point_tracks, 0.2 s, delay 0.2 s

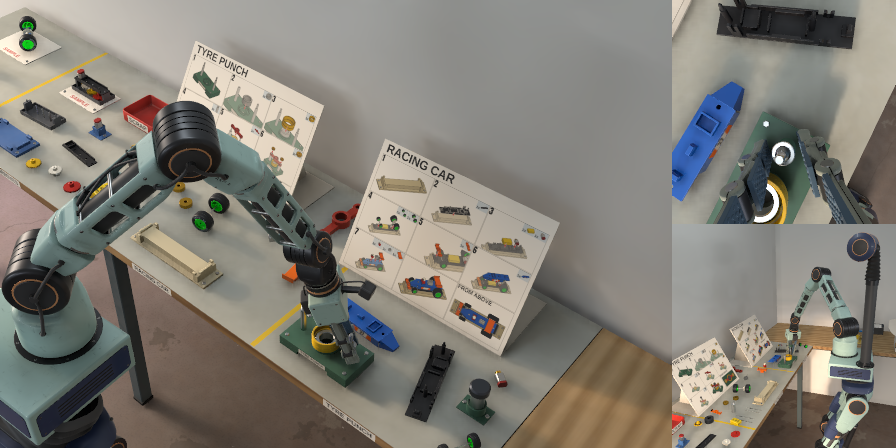R 28 239 1751, 27 71 65, 1 67 -74, 32. Base. Camera 1414, 2 -74 -67
0: (332.1, 305.4, 1.673)
1: (348.8, 335.1, 1.770)
2: (349.5, 355.7, 1.732)
base: (0.000, 0.000, 0.000)

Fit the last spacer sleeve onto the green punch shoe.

0: (332.0, 301.6, 1.666)
1: (348.8, 331.6, 1.763)
2: (349.5, 352.1, 1.725)
